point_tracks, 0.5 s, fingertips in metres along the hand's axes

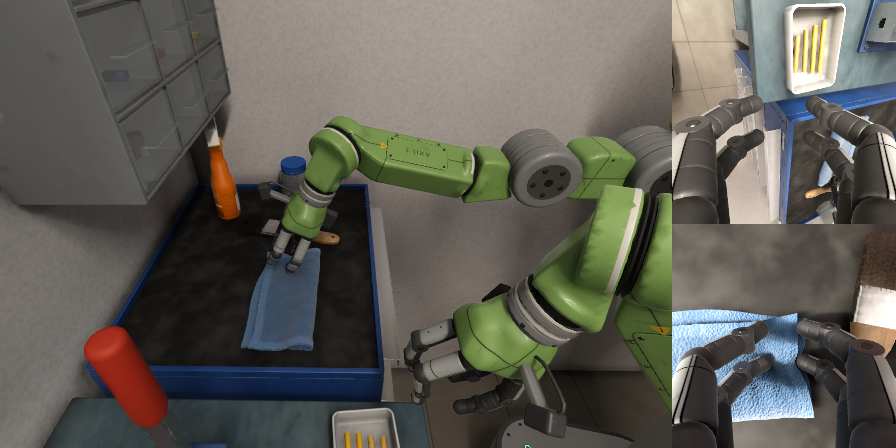R -103 59 709, -43 70 57, 5 -61 79, 24, tips 18 -21 146, 18 20 146, -18 20 146, -18 -21 145. L 120 185 424, -38 67 63, -92 -31 -23, 38, tips 18 27 147, 18 -27 147, -18 -27 146, -18 27 147. Camera 502, -1 -79 -61
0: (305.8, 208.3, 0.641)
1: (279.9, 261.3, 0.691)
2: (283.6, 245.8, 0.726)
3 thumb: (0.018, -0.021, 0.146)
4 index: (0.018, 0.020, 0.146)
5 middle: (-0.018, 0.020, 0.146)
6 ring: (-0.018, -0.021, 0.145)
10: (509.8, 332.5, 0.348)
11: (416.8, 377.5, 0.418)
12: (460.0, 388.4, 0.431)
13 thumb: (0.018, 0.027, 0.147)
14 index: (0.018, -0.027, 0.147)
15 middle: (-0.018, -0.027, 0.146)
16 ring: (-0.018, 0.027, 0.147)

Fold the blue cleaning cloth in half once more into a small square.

0: (305.5, 212.8, 0.638)
1: (280.2, 262.9, 0.695)
2: (282.8, 252.1, 0.718)
3 thumb: (0.018, -0.012, 0.147)
4 index: (0.018, 0.012, 0.147)
5 middle: (-0.018, 0.013, 0.147)
6 ring: (-0.018, -0.016, 0.147)
10: (509.4, 332.2, 0.349)
11: (416.6, 377.4, 0.418)
12: (459.6, 388.2, 0.431)
